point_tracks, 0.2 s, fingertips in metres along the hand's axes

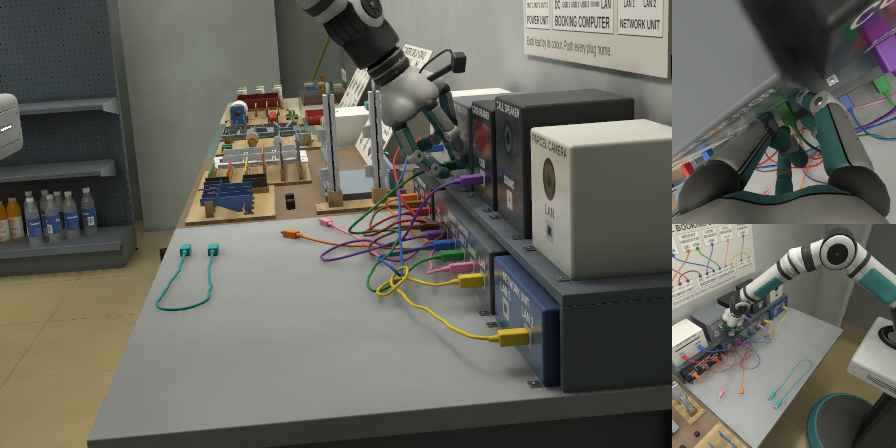R 173 -101 1379, 59 77 22, -80 59 8, 44, tips 0 28 100, 22 -6 149, 18 25 149, -18 25 148, -21 -6 149. Base. Camera 379, -7 -97 -23
0: (405.1, 90.3, 1.352)
1: (468.9, 142.5, 1.376)
2: (434.1, 168.1, 1.381)
3 thumb: (0.000, 0.028, 0.100)
4 index: (0.022, -0.006, 0.149)
5 middle: (0.018, 0.025, 0.149)
6 ring: (-0.018, 0.025, 0.148)
7 little: (-0.021, -0.006, 0.149)
base: (0.000, 0.000, 0.000)

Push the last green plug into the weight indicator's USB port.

0: (405.7, 90.7, 1.352)
1: (469.5, 142.9, 1.376)
2: (434.9, 168.4, 1.381)
4 index: (0.023, -0.008, 0.150)
5 middle: (0.017, 0.025, 0.149)
6 ring: (-0.017, 0.025, 0.148)
7 little: (-0.023, -0.011, 0.150)
